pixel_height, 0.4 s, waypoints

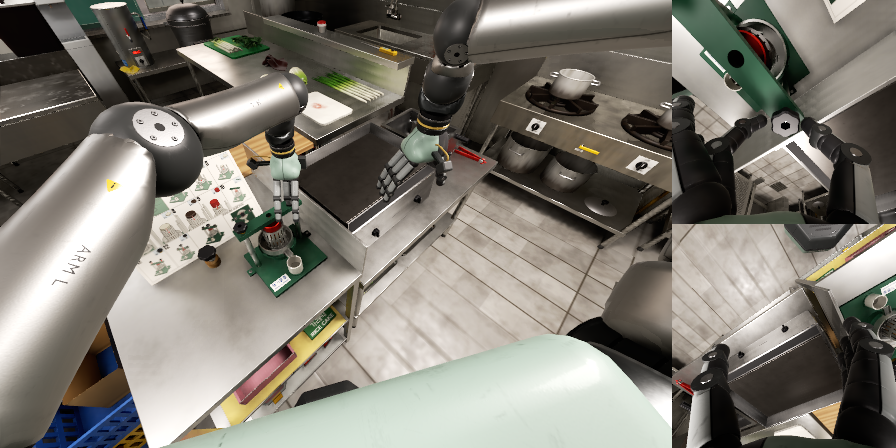R 183 394 439, 0 100 0, -97 0 -24, 126, tips 0 -75 145, 23 74 147, 0 74 147, -23 74 147. L -131 501 515, -1 100 -1, -1 1 100, 39, tips 0 29 145, 23 -97 133, 0 -28 147, -23 -99 132. Base. Camera 726, 0 78 63, 100 0 0

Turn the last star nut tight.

R411184332500500500500 L291194225501393501501t500499500i500495496m500500500r500497497 B500500500
